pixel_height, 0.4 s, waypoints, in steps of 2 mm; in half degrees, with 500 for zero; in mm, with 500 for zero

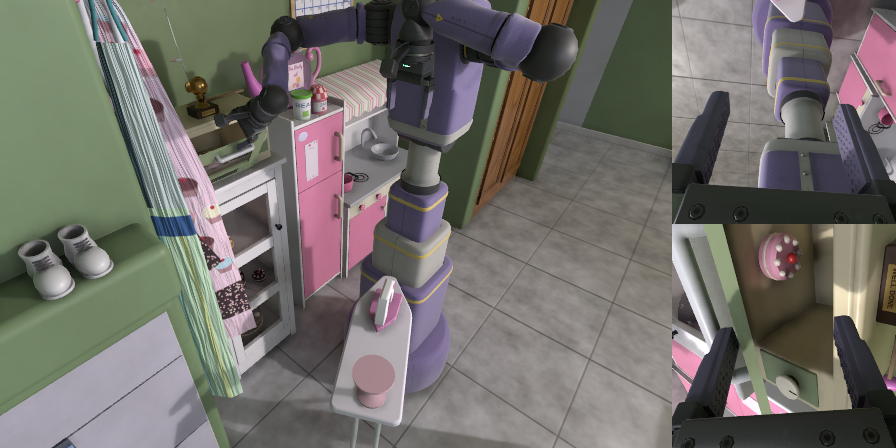R -256 416 930, -67 63 38, -48 -77 43, 62. L 143 278 752, 0 100 0, -75 0 66, 68. Camera 1445, 0 60 80, 100 -1 0

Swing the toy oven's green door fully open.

R250156490503486519501 L442116583500500500500
